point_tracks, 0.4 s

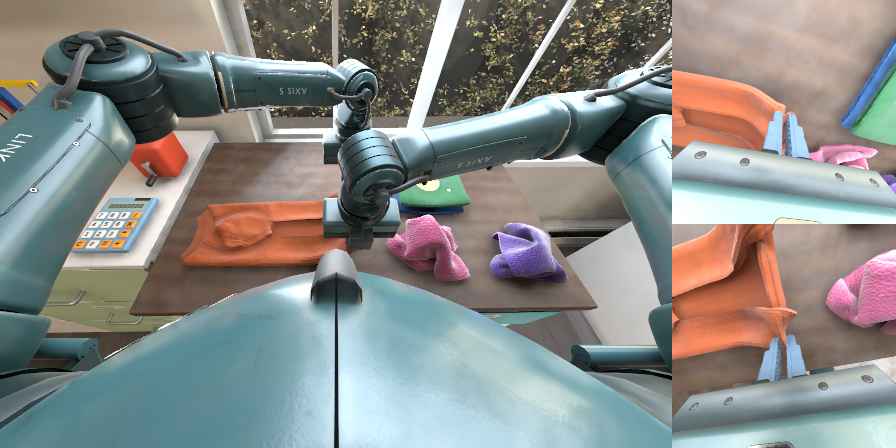R 36 37 430, -1 47 88, 100 -1 1, 9. L 30 -92 524, 0 64 77, 100 -2 2, 7. Base. Head 0 54. Camera 1232, 0 -58 -81
0: (360.3, 209.4, 0.324)
1: (346.1, 242.3, 0.429)
2: (361.0, 242.2, 0.430)
10: (350.8, 135.8, 0.431)
11: (353.5, 183.8, 0.524)
12: (342.1, 183.9, 0.524)
base: (0.000, 0.000, 0.000)
head: (0.001, 0.951)

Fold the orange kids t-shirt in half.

0: (340.6, 192.7, 0.295)
1: (332.6, 232.5, 0.401)
2: (348.2, 232.2, 0.401)
10: (335.7, 118.8, 0.402)
11: (343.1, 172.6, 0.495)
12: (330.5, 173.0, 0.495)
